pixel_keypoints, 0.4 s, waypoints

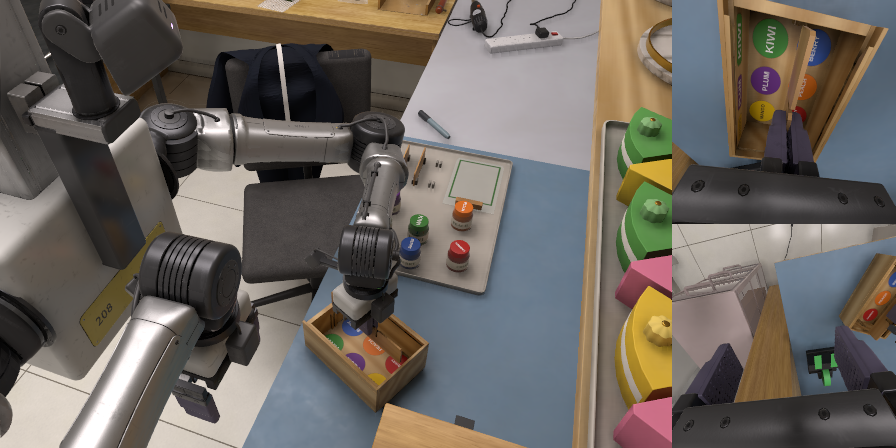R -131 170 645, 3 70 71, 34 -67 66, 94. L 48 162 919, 3 70 71, 73 -50 46, 2. Camera 877, -3 -70 -71

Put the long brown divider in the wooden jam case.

R368624500 L528597534531657529524666532
